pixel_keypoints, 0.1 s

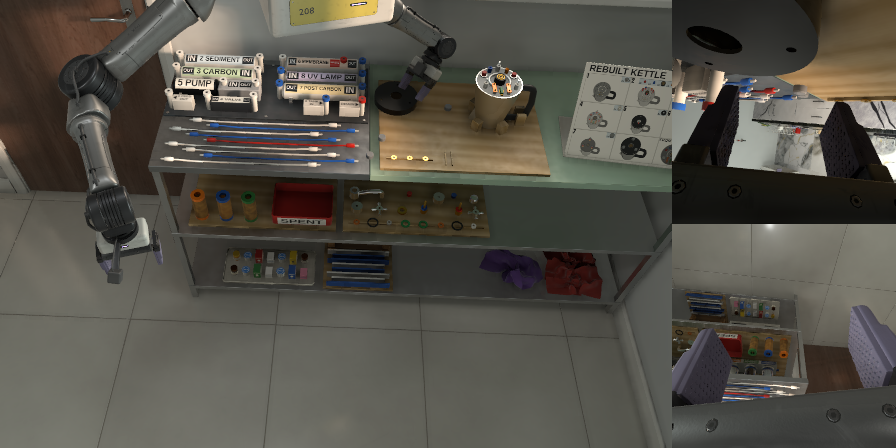R -426 75 1290, -2 60 80, -97 19 -17, 94. L 251 -441 2035, -52 79 31, 67 61 -43, 66. Base. Camera 1456, 2 -59 -80

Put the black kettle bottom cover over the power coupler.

R283501500 L590257507579314504560295504 B500500500
